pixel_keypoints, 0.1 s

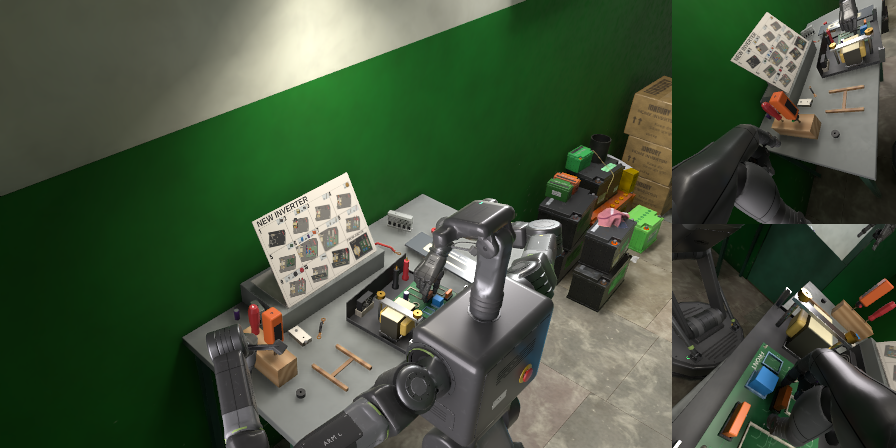R 300 226 1990, 0 82 58, -64 44 -63, 22, tips 15 21 125, 15 74 125, 7 43 72, -10 40 63, -22 40 56. L -197 339 1437, 1 82 57, -1 57 -82, 70, tips 16 11 123, 15 -105 124, 6 -43 74, -10 -40 66, -21 -39 60. Base. Camera 1375, -1 -82 -57

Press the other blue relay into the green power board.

R596560500597598501588610498t500500499i501499500m500501501r500500502l501499502 L409662500412742498416694502t499501500i500499500m500500499r500500500l500500500 B500500500
